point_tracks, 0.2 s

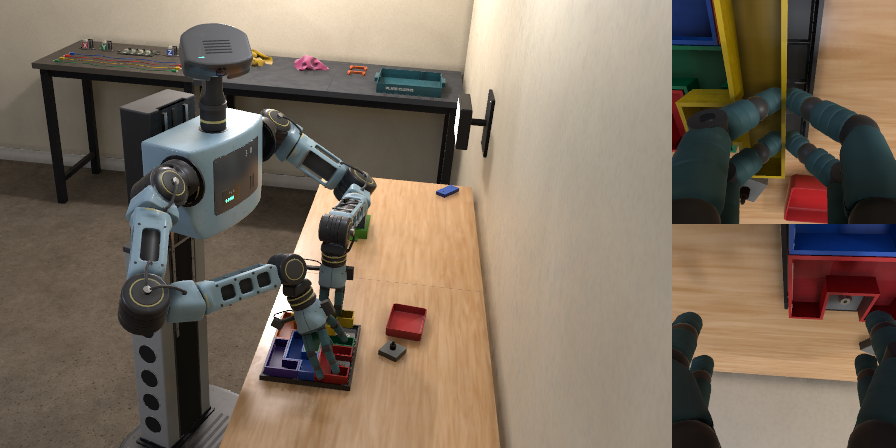R -9 285 1546, 43 86 26, 15 -35 92, 112, tips 19 -66 131, 19 66 131, -19 66 131, -19 -66 131. L -11 209 1738, -4 89 44, 11 -44 89, 0, tips 19 6 130, 19 -6 131, -19 -6 130, -19 6 130. Base. Camera 1034, 5 -89 -45
0: (306.5, 307.8, 1.514)
1: (326.0, 370.0, 1.485)
2: (335.2, 338.3, 1.607)
3: (0.019, -0.066, 0.131)
4: (0.019, 0.066, 0.131)
5: (-0.019, 0.066, 0.131)
6: (-0.019, -0.066, 0.131)
10: (332.5, 265.9, 1.685)
11: (330.9, 306.1, 1.747)
12: (329.9, 310.5, 1.729)
13: (0.019, 0.006, 0.130)
14: (0.019, -0.006, 0.131)
15: (-0.019, -0.006, 0.130)
16: (-0.019, 0.006, 0.130)
base: (0.000, 0.000, 0.000)

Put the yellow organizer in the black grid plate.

0: (306.5, 307.9, 1.514)
1: (326.0, 370.0, 1.485)
2: (335.2, 338.2, 1.607)
6: (-0.019, -0.065, 0.131)
10: (334.6, 264.5, 1.695)
11: (332.9, 304.7, 1.757)
12: (331.9, 309.0, 1.739)
13: (0.019, -0.017, 0.116)
14: (0.019, 0.031, 0.100)
15: (-0.019, 0.028, 0.103)
16: (-0.019, -0.029, 0.103)
